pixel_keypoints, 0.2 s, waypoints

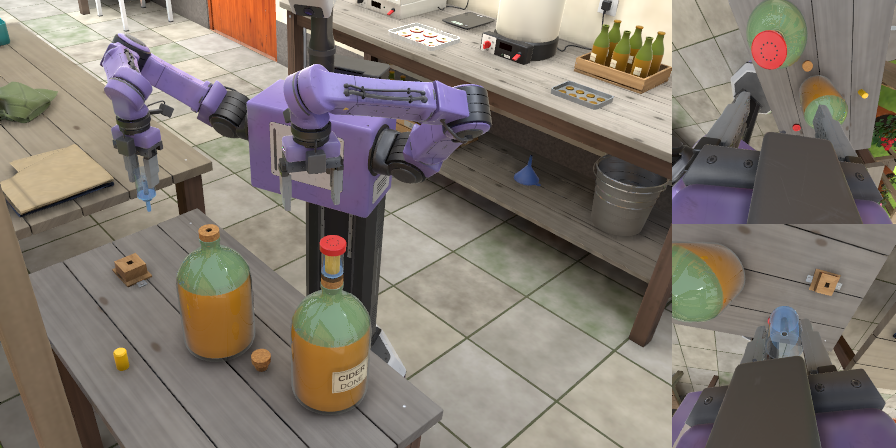R -426 -102 1460, -2 82 57, -90 -26 35, 41. L -46 -46 1212, -2 83 56, -97 13 -22, 81. Base. Camera 1808, 2 -82 -57

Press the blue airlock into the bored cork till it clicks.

R293336457312417460292409458 L474374500448466500501456500 B500500500
